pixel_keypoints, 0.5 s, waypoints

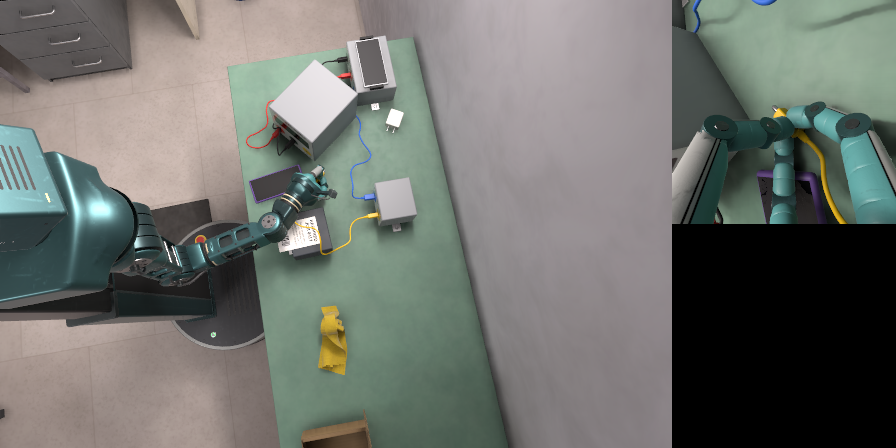R -46 -139 1287, 38 -42 82, -40 73 56, 1, tips 0 1 143, 10 6 150, -11 7 151. Base. Camera 1253, 0 -19 -98

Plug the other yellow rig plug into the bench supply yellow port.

R465448491487415486480436498t500506497i462483463m541481459 B500500500
